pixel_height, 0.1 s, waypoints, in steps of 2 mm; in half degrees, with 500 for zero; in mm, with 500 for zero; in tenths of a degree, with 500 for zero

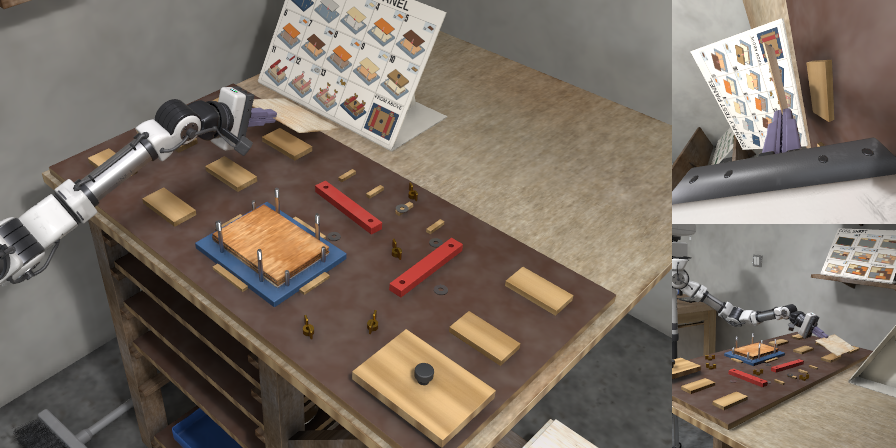R -131 853 1385, 66 35 66, -25 94 -25, 0. Base. Camera 1837, 0 63 77, 100 0 0

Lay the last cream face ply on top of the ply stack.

R267114494 B500500500
